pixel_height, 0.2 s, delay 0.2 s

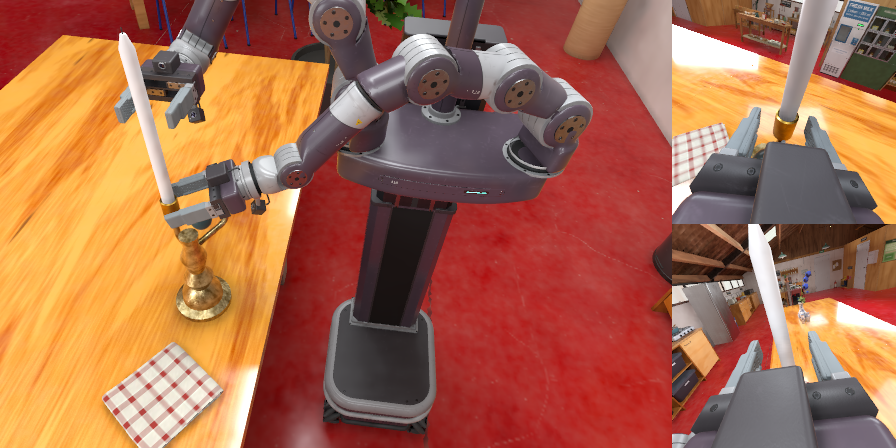R -259 418 602, -13 -1 -99, -99 2 13, 66. L -251 601 592, -94 27 -23, -24 0 97, 64. Camera 871, 5 73 68, 100 -6 0

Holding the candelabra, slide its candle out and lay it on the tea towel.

R146114454500500500500 L170205268500500500500
